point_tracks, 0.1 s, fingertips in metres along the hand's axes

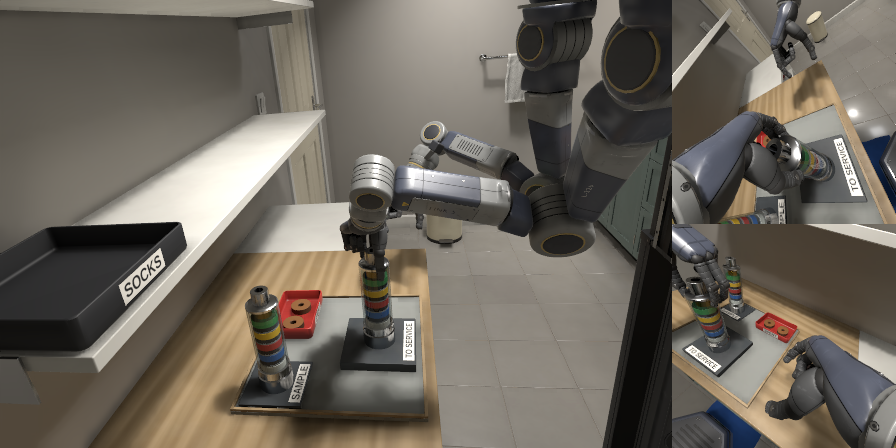R 161 5 1086, 11 99 -3, -99 11 -1, 45, tips 15 6 125, 15 87 125, 6 44 74, -10 40 66, -21 39 59. L 73 81 868, 10 91 40, 15 38 -91, 52, tips 21 -13 125, 24 -80 125, 5 -79 125, -10 -43 56, -22 -42 51. Base. Camera 632, -10 -91 -40
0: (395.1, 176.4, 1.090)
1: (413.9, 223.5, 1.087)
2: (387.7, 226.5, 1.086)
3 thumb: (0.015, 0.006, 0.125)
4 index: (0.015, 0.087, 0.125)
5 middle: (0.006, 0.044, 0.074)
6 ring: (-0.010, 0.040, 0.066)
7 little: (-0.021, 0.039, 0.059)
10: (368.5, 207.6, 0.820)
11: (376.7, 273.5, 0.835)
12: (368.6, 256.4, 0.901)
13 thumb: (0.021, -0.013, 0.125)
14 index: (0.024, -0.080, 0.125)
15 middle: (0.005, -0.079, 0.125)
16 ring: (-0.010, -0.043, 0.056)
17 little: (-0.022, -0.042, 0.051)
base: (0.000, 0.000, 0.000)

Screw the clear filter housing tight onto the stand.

0: (395.1, 176.5, 1.090)
1: (413.8, 223.6, 1.087)
2: (387.8, 226.5, 1.086)
3 thumb: (0.016, 0.005, 0.124)
10: (368.5, 207.7, 0.819)
11: (374.2, 271.7, 0.842)
12: (371.2, 257.8, 0.893)
13 thumb: (0.013, -0.043, 0.118)
14 index: (0.023, -0.065, 0.124)
15 middle: (0.006, -0.065, 0.121)
16 ring: (-0.011, -0.042, 0.056)
17 little: (-0.021, -0.042, 0.051)
